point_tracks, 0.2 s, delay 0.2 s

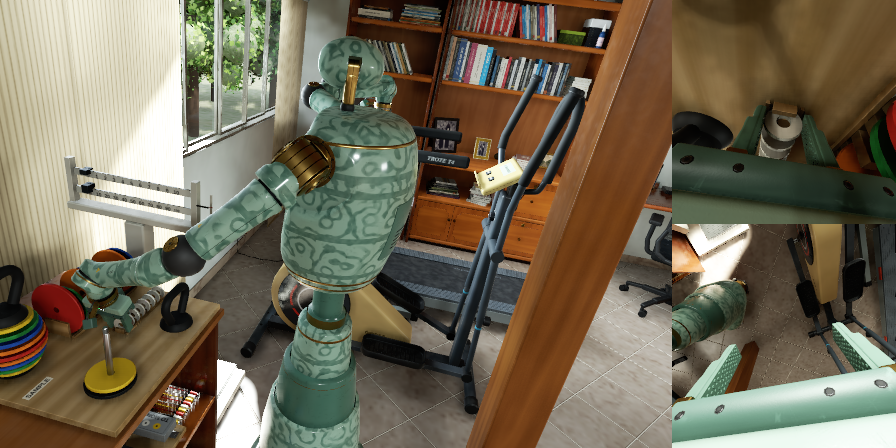R 165 -331 1731, -12 90 41, 37 -34 86, 110. L -595 278 1191, -3 72 69, -97 -20 16, 43. Base. Camera 853, 12 -90 -41
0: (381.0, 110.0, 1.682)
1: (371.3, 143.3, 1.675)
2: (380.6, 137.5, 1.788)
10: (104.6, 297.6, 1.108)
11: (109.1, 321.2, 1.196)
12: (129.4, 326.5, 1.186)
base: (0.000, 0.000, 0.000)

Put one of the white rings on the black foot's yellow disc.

0: (381.0, 110.0, 1.682)
1: (371.3, 143.2, 1.675)
2: (380.7, 137.5, 1.787)
10: (106.6, 278.3, 1.090)
11: (108.3, 306.1, 1.170)
12: (125.1, 312.1, 1.160)
